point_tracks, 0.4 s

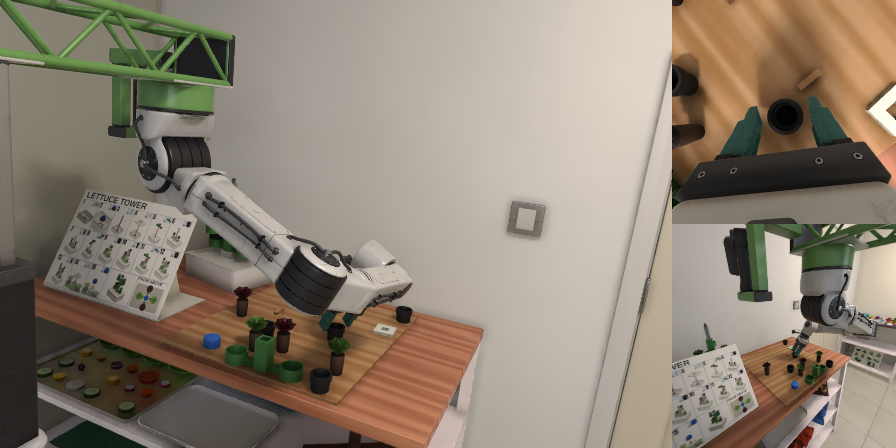R 0 244 1304, -37 72 58, 82 -5 57, 61. Base. Camera 570, 10 -97 -21
0: (353.8, 289.7, 1.234)
1: (321.5, 323.6, 1.280)
2: (348.3, 318.6, 1.327)
base: (0.000, 0.000, 0.000)

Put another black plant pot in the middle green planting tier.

0: (353.8, 291.0, 1.235)
1: (321.4, 324.8, 1.281)
2: (348.1, 319.8, 1.328)
